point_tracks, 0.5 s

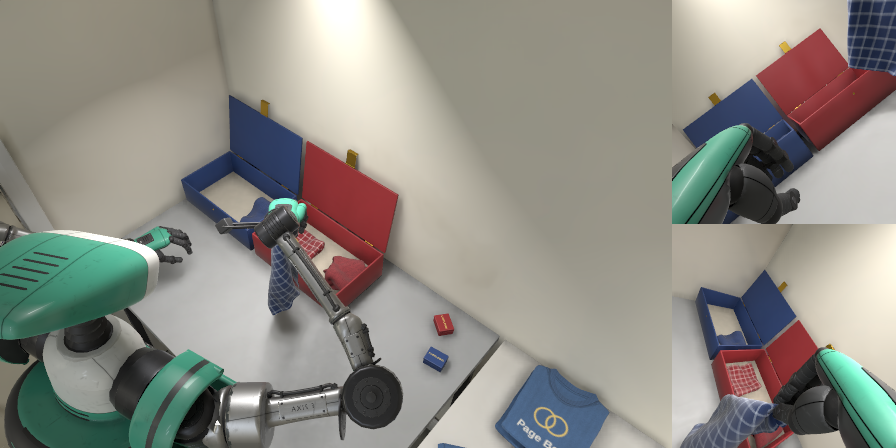R -118 22 1149, 1 54 84, 1 -84 54, 0, tips 13 41 125, 17 52 126, 4 48 126, -12 47 122, -27 49 109. L -424 85 1444, 48 38 79, -69 72 7, 20, tips 15 -29 124, 21 -64 126, 4 -65 125, -13 -65 122, -28 -66 109. Base. Camera 1205, -1 -69 -73
0: (275.9, 202.0, 1.048)
1: (281.3, 237.0, 1.144)
2: (281.9, 229.2, 1.154)
3: (0.013, 0.041, 0.125)
4: (0.017, 0.052, 0.126)
5: (0.004, 0.048, 0.126)
6: (-0.012, 0.047, 0.122)
7: (-0.027, 0.049, 0.109)
10: (149.0, 237.9, 1.349)
11: (177.2, 258.7, 1.445)
12: (186.8, 248.3, 1.442)
13: (0.015, -0.029, 0.124)
14: (0.021, -0.064, 0.126)
15: (0.004, -0.065, 0.125)
16: (-0.013, -0.065, 0.122)
17: (-0.028, -0.066, 0.109)
base: (0.000, 0.000, 0.000)

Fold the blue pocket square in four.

0: (273.5, 203.6, 1.039)
1: (279.4, 238.3, 1.136)
2: (280.0, 230.5, 1.146)
3: (0.018, 0.066, 0.114)
4: (0.020, 0.036, 0.120)
5: (0.005, 0.041, 0.122)
6: (-0.012, 0.048, 0.122)
10: (147.0, 238.8, 1.343)
11: (175.5, 259.4, 1.439)
12: (185.4, 248.8, 1.436)
13: (0.015, -0.029, 0.125)
base: (-0.109, 0.018, -0.194)
